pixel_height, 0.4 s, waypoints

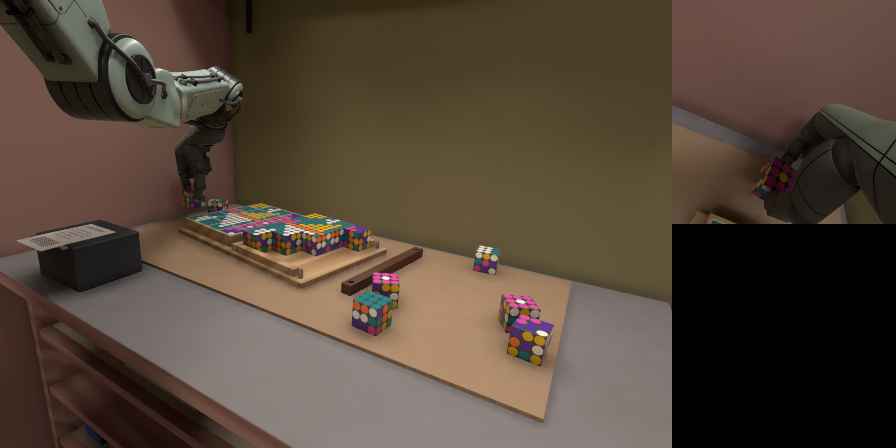R -331 208 941, 0 100 0, -67 0 74, 20, tips 20 29 148, 20 82 150, 8 52 78, -13 50 70. Base. Camera 296, 1 28 96, 100 -4 0

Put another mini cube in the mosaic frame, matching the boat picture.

R206182113499527499486t501513497i502487497m500502498r500500498 B500500500
